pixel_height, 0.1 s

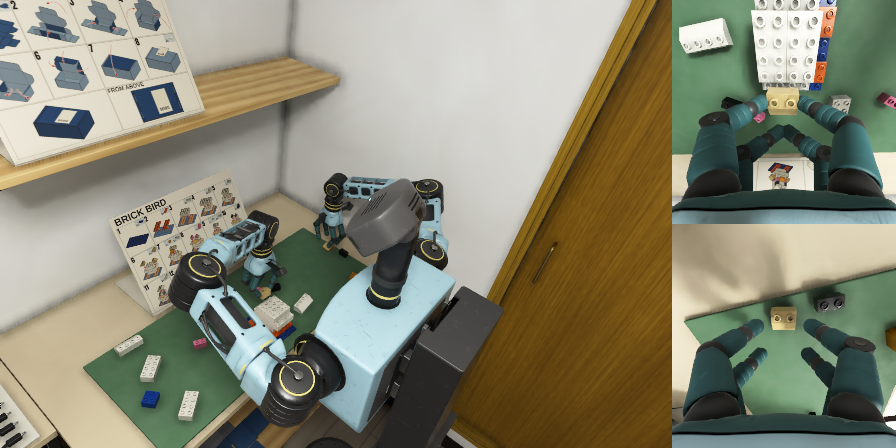R 106 967 1215, 0 100 0, 64 0 -77, 40, tips 19 -28 131, 19 28 131, -19 28 131, -19 -28 131. L -93 918 898, 0 100 0, -63 0 -78, 25, tips 18 19 130, 19 -22 131, -19 -5 128, -19 5 128. Base. Camera 1027, 8 59 80, 99 -14 0

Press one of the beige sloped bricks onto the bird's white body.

R327238059500500500501t500500500i500500501m500500500r500500500 L258286108500500500485t500477490i500537479m500529479r500472478 B500500500
